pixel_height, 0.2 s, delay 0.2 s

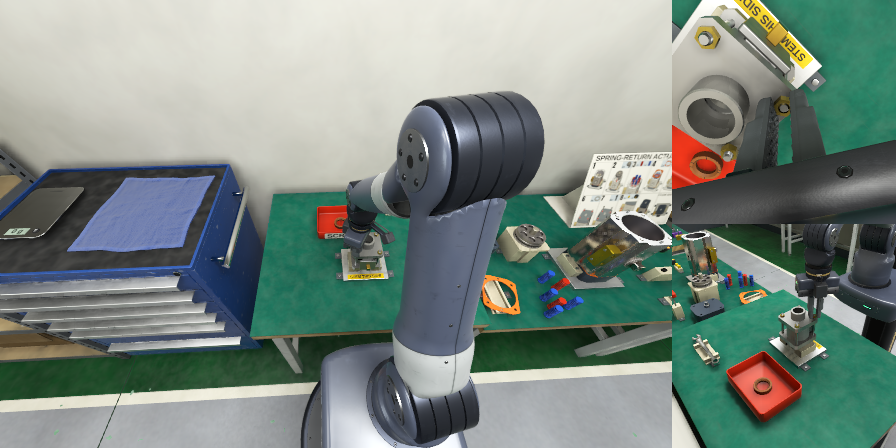R 64 610 410, 0 100 0, -44 0 -90, 13. Base. Head -3 50. Camera 753, 0 77 64, 100 0 0

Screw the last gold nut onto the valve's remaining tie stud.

R357250142500574500510 B500500500 E500500
